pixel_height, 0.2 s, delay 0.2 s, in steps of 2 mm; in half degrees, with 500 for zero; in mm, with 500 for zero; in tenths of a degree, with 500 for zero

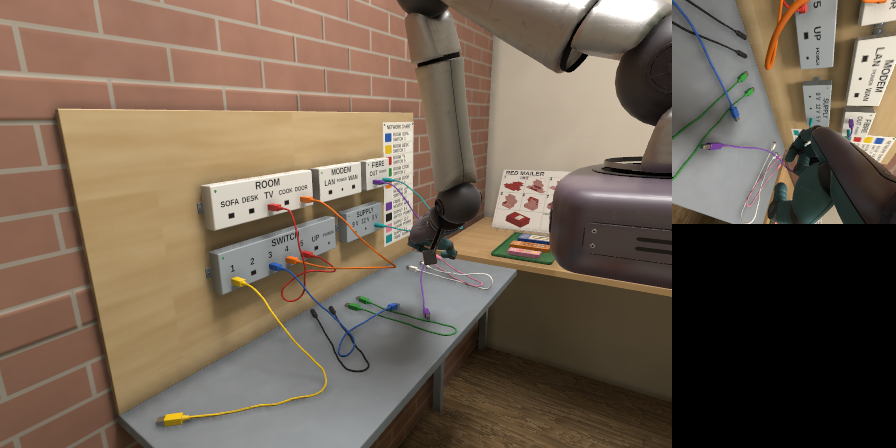R 222 291 854, 48 71 51, -72 -1 70, 17, tips 17 25 106, 17 70 108, 6 44 74, -10 40 66, -21 39 60. Base. Camera 1278, -1 24 97, 100 4 0

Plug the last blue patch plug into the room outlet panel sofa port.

R420287445500496498499t500500500i500501500m500500500r500500500l501500500 B500500500
